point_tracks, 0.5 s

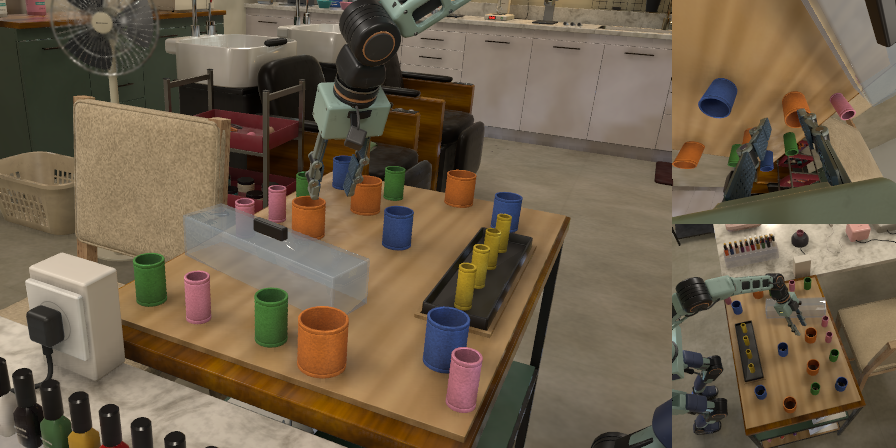R -5 -65 1035, -18 66 73, -94 10 -32, 49. Base. Camera 443, 4 -93 -37
0: (345.7, 126.0, 0.947)
1: (351.5, 181.3, 1.046)
2: (311.8, 184.7, 1.023)
base: (0.000, 0.000, 0.000)

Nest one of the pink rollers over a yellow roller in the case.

0: (298.3, 111.8, 1.030)
1: (302.4, 163.5, 1.130)
2: (266.2, 167.4, 1.100)
